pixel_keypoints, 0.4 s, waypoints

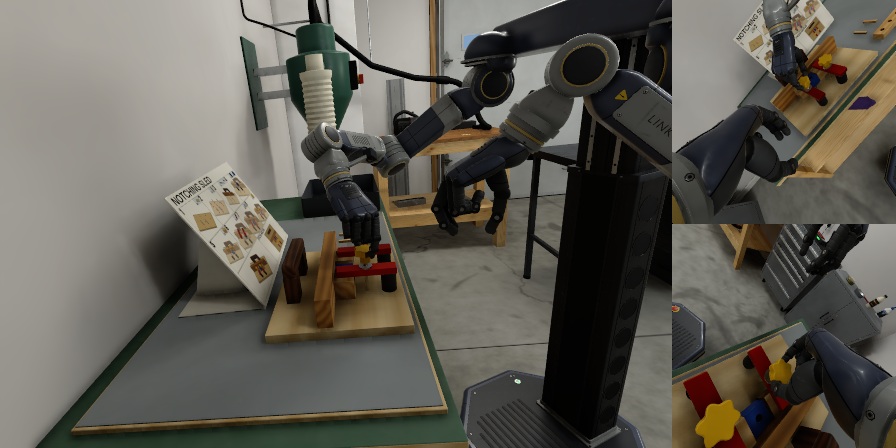R 60 49 711, 11 94 33, 48 24 -85, 20, tips 15 23 124, 15 70 125, 6 45 62, -10 43 56, -22 42 51. L 208 2 535, 10 94 33, 94 2 -35, 38, tips 15 -20 124, 24 -73 125, 7 -73 125, -10 -40 66, -21 -39 60. Base. Camera 417, -11 -94 -33

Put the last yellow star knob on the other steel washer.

R523453503525535494531540512t501514497i502486497m500499501r500500500l500500500 L635383500656501498612499501t500500500i500500500r500500500l501500499 B500500500
